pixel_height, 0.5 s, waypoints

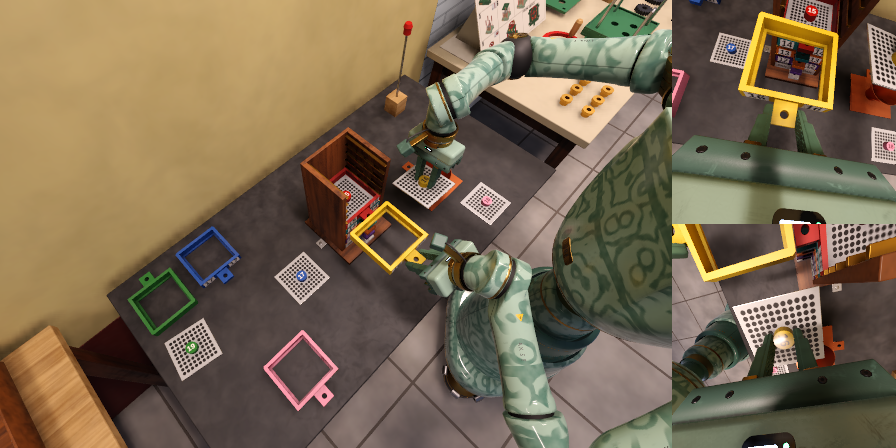R 199 674 477, 0 99 -13, -70 9 71, 26. L 168 705 287, -44 77 46, 72 0 69, 31. Base. Camera 895, -1 88 47, 100 1 0

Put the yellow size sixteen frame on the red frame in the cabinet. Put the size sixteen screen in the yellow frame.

R396217242496501500487 L417259190501500500485 B500500500
